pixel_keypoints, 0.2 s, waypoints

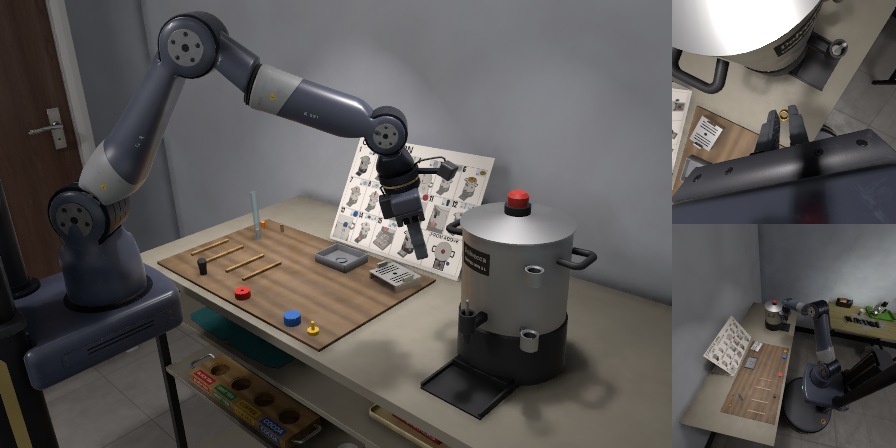R 150 45 1074, 30 89 35, -5 38 -92, 15. Base. Camera 1460, -6 -92 -38

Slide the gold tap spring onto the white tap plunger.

R610479395625572401630584403 B500500500
